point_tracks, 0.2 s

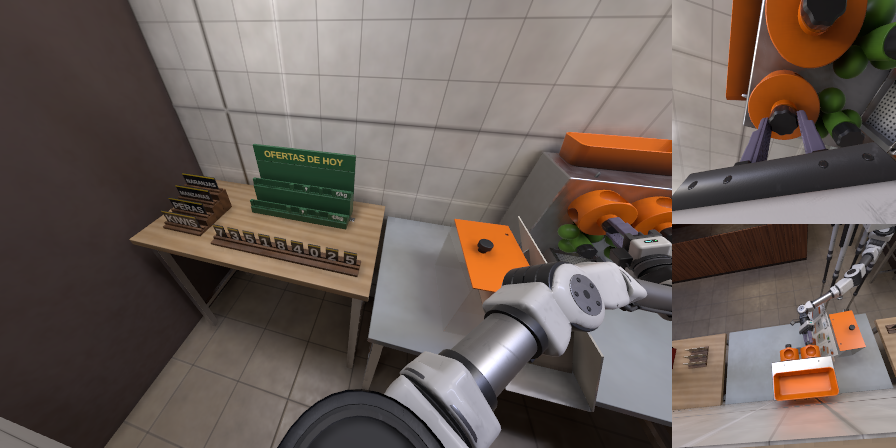R 725 13 582, 26 -62 74, 47 75 46, 37. Base. Camera 712, 0 -76 -65
0: (650.1, 262.6, 0.493)
1: (615.3, 219.6, 0.569)
2: (613.0, 235.8, 0.595)
base: (0.000, 0.000, 0.000)

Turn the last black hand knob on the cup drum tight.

0: (651.0, 263.6, 0.491)
1: (616.8, 215.6, 0.559)
2: (612.9, 240.8, 0.600)
